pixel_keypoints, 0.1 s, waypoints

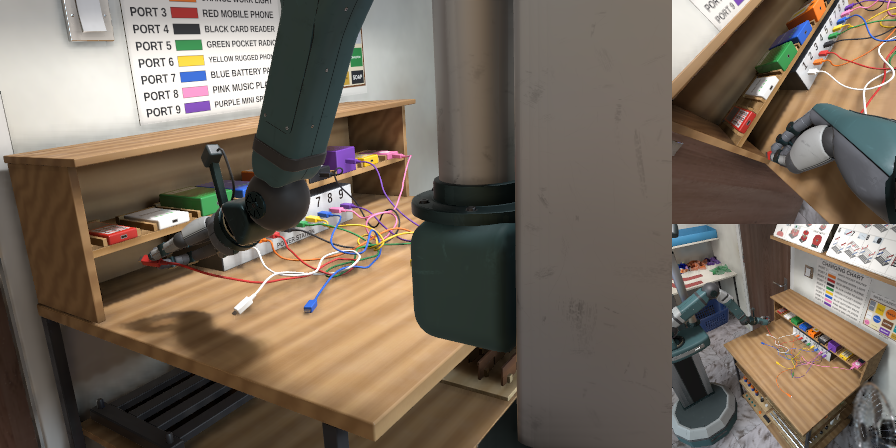R -246 45 835, -93 35 11, 17 14 98, 0, tips 17 41 123, 23 50 124, 5 57 125. Base. Camera 1117, -8 -96 -25

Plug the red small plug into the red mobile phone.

R404497501322528507330537510t496514494i499496498m500489495 B499500500
